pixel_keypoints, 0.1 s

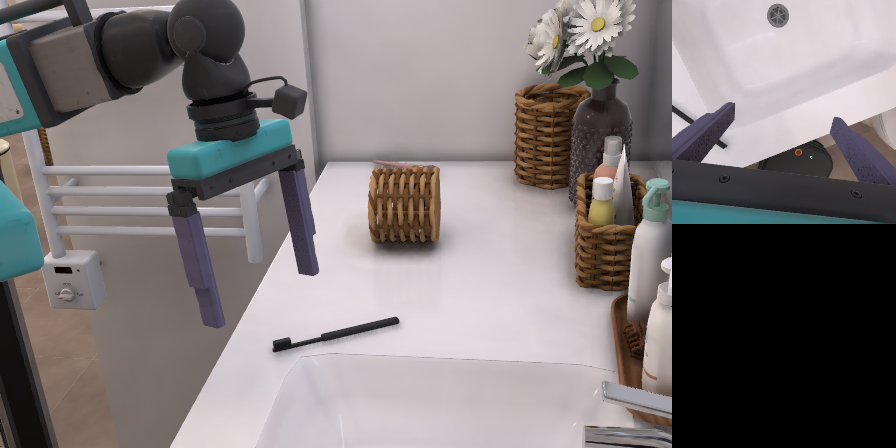R -77 67 879, 17 94 29, -65 33 -68, 128. Camera 613, -8 -91 -42

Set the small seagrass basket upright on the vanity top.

R420402557487521552401598552
